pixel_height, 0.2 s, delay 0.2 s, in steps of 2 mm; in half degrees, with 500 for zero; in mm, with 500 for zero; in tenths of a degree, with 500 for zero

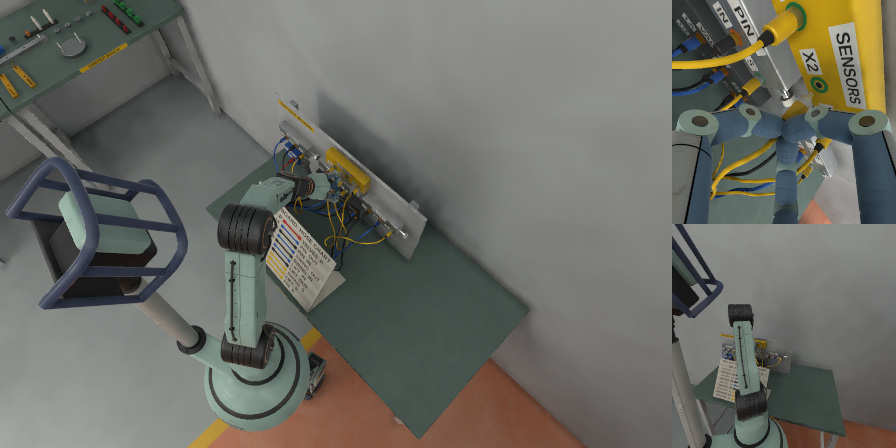R -25 1221 718, 58 71 40, 81 -48 -34, 1, tips 0 -9 133, 6 3 129, -7 7 133. Base. Camera 2278, -2 90 43, 100 2 0

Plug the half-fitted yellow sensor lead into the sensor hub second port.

R337184528499506508499t500506496i498499499m508492493 B500500500
